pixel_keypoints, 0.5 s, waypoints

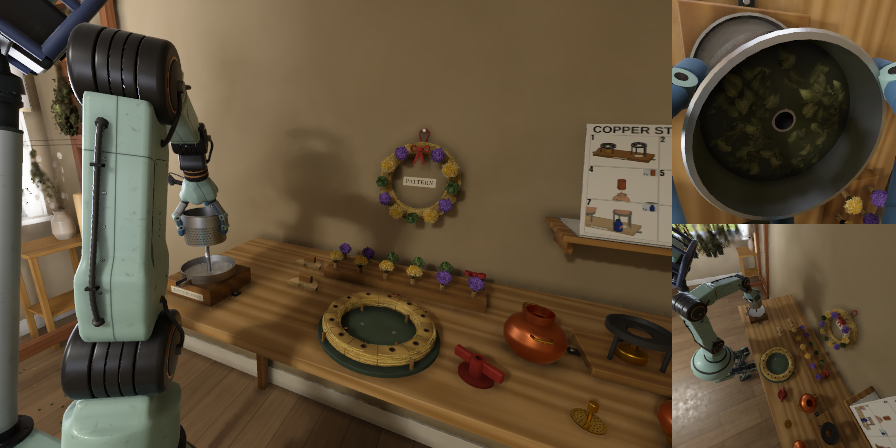R -374 -2 861, -11 80 59, 75 -33 58, 110, tips 0 -65 147, 55 31 148, -54 29 147. Base. Camera 456, 3 -96 -28

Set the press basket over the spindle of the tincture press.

R364463512350526517389505506t498531498i474484500m540476492 B500500500
